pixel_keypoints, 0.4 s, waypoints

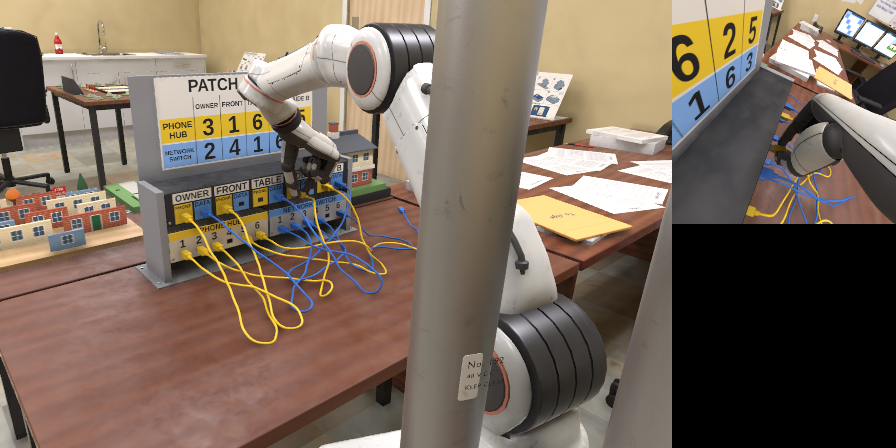R -81 -79 1195, -18 84 51, 80 -18 57, 0, tips 18 53 176, 22 82 178, 10 64 89, -14 62 79, -32 60 72. Base. Camera 508, 2 -93 -36

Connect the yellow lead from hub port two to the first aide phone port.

R472379496457449500468446503t509527489i505472489m500500500r500500499l501501500 B500500500
